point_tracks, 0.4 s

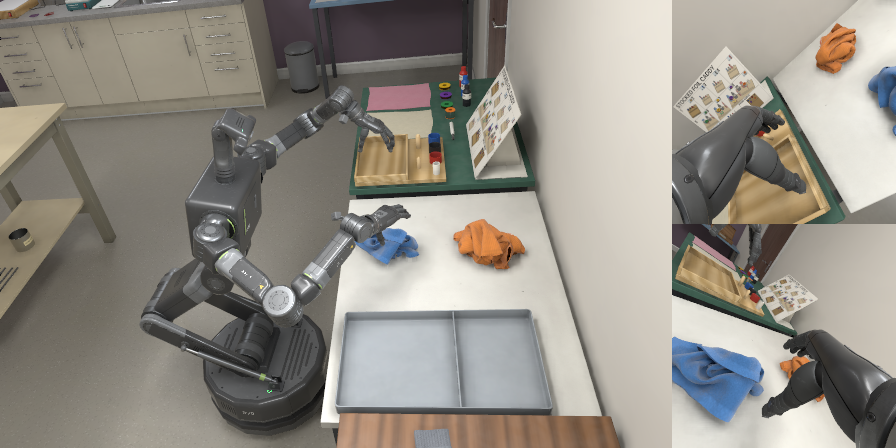R 175 13 1825, 39 47 79, 52 -82 24, 96, tips 15 -9 124, 21 102 125, 4 103 125, -12 103 122, -28 102 104. L 143 -273 2073, 12 78 61, -98 0 20, 96, tips 15 9 124, 21 -102 125, 4 -102 125, -12 -103 122, -28 -102 104. Base. Camera 1305, -13 -78 -61
0: (377.5, 208.5, 1.730)
1: (380.8, 242.1, 1.811)
2: (398.8, 212.2, 1.839)
3: (0.015, -0.009, 0.124)
4: (0.021, 0.102, 0.125)
5: (0.004, 0.103, 0.125)
6: (-0.012, 0.103, 0.122)
7: (-0.028, 0.102, 0.104)
10: (371.6, 118.1, 1.999)
11: (358.7, 148.1, 2.084)
12: (390.4, 147.2, 2.061)
13: (0.015, 0.009, 0.124)
14: (0.021, -0.102, 0.125)
15: (0.004, -0.102, 0.125)
16: (-0.012, -0.103, 0.122)
17: (-0.028, -0.102, 0.104)
base: (0.000, 0.000, 0.000)

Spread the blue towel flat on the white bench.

0: (376.4, 212.7, 1.739)
1: (384.0, 239.1, 1.829)
2: (395.3, 218.2, 1.844)
3: (0.015, 0.012, 0.124)
4: (0.021, 0.082, 0.126)
5: (0.004, 0.082, 0.125)
6: (-0.012, 0.082, 0.122)
7: (-0.027, 0.090, 0.109)
10: (367.4, 128.8, 1.977)
11: (359.5, 159.1, 2.056)
12: (381.3, 157.6, 2.045)
13: (0.015, -0.012, 0.124)
14: (0.021, -0.082, 0.126)
15: (0.004, -0.082, 0.125)
16: (-0.012, -0.082, 0.122)
17: (-0.027, -0.090, 0.109)
